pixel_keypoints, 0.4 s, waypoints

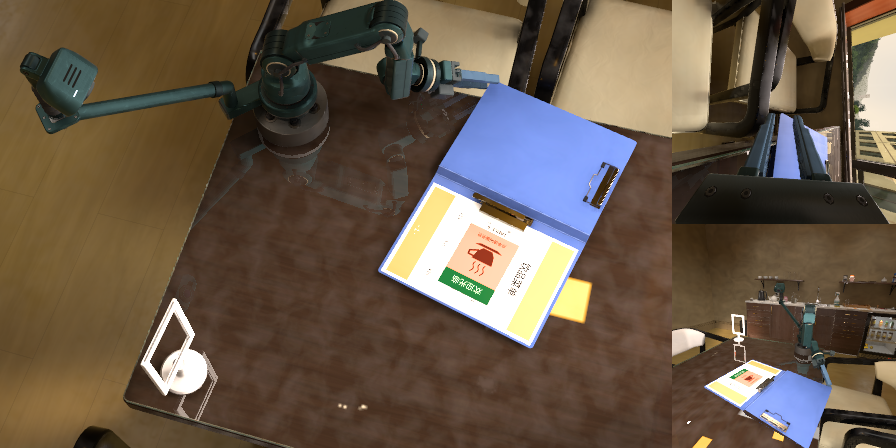R 303 -285 1920, 86 1 51, 50 -16 -85, 26. Camera 1619, -5 -44 -89

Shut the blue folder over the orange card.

R609280504
